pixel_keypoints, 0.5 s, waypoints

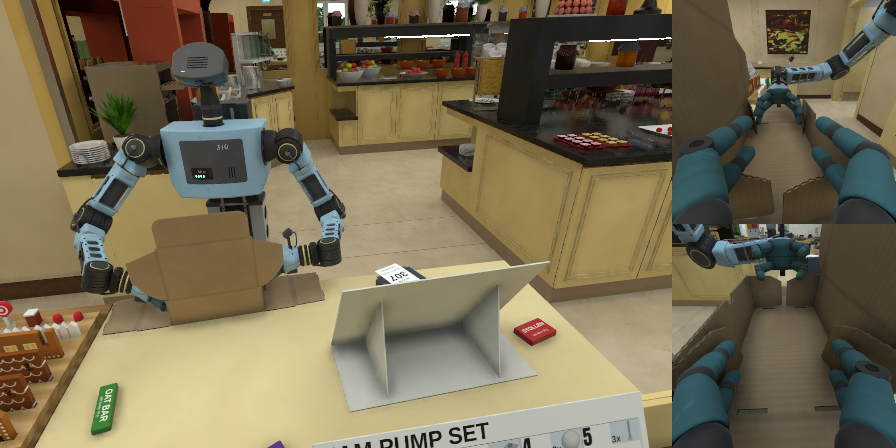R -418 190 1121, 92 24 32, 20 43 -88, 100, tips 18 -58 132, 19 58 133, -19 60 132, -19 -59 132. L -236 112 1132, -98 15 -10, -16 -42 89, 65, tips 19 41 131, 19 -41 131, -19 -40 131, -19 40 131. Base. Camera 1491, -3 -90 -44

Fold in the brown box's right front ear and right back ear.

R309590496357582502353623493t500490499i500509498m500501500r500497500 L458552503416550505415575499t500500500i500500500m500497500r500502501 B500500500
